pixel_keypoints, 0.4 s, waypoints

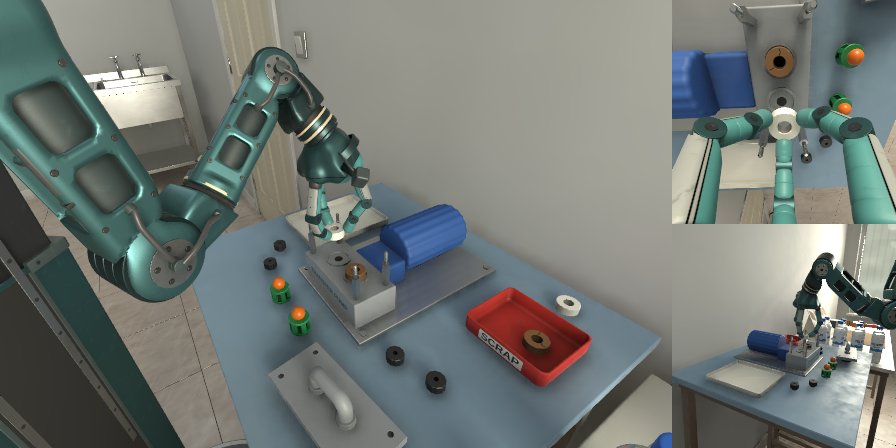R -3 2 575, 6 85 52, -100 3 6, 27, tips 0 -22 152, 20 12 152, -18 11 152. Base. Camera 435, -6 -85 -52

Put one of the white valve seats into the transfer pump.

R495429533509524530490525529t500513494i485491493m516491491 B500500500
